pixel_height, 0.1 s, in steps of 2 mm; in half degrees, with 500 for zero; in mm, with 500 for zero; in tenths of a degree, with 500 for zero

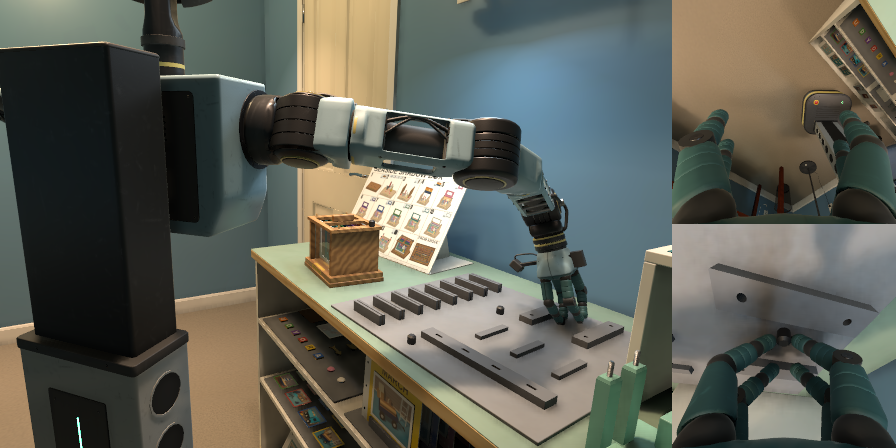R 475 352 802, 27 93 -26, 68 1 73, 15, tips 19 -16 131, 19 15 131, -19 15 131, -19 -13 131. L -558 70 1183, 0 100 0, 94 0 -34, 112, tips 19 66 131, 19 -66 131, -19 -66 131, -19 66 131. Base. Camera 1203, 0 21 98, 100 -2 0

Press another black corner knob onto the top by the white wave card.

R569313426500500500494t500501500i500498500m500495500r500506500 L129152566500500500500 B500500500
